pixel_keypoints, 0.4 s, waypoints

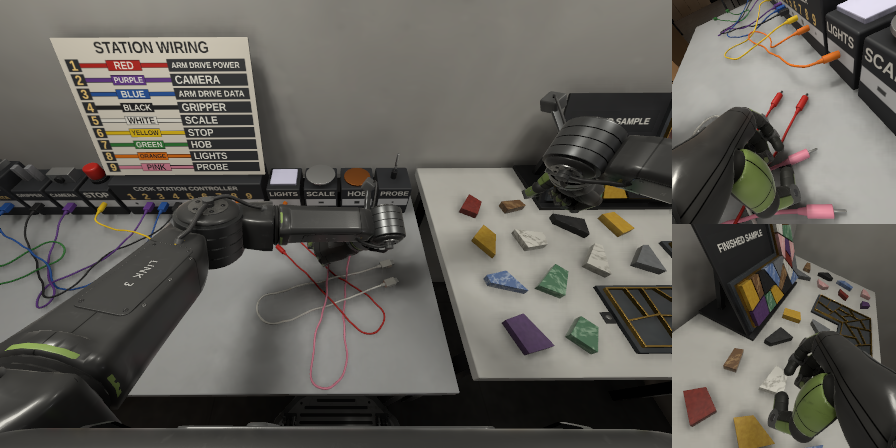R 419 -57 544, -3 32 95, 100 -7 6, 11, tips 17 28 106, 18 65 108, 7 43 74, -10 40 66, -22 39 59. L -14 64 676, 0 36 93, 100 -5 2, 11, tips 17 -29 106, 17 -66 108, 7 -44 74, -10 -40 66, -21 -39 60. Base. Head 0 51. Camera 1415, 0 -62 -78

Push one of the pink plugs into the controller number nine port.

R758410500t500501500i501500500m500500500r500500499l501500499 L490512539499534533484535533t500500500i500499500m500500500r500499500l500500500 B500500500
